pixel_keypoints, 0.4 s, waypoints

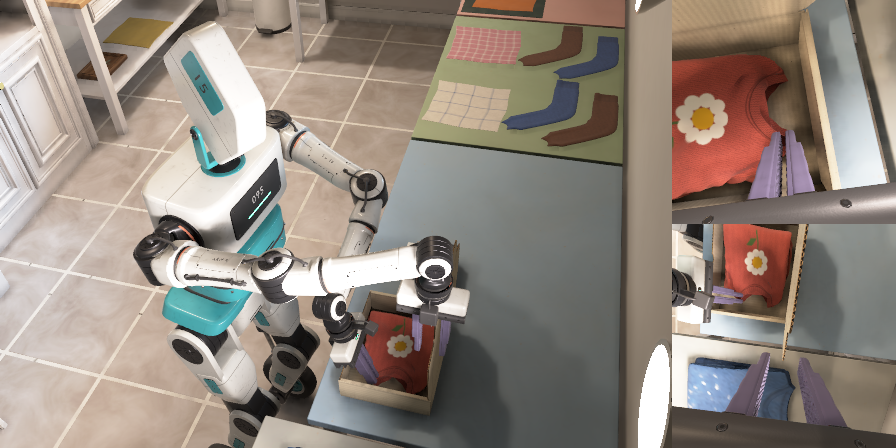R 190 244 1369, 7 72 70, 95 16 -26, 39. L 87 370 1657, 39 73 56, -29 68 -67, 6. Base. Camera 1452, -7 -72 -69

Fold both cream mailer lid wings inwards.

R595623500 L514653475531711474535693478 B500500500
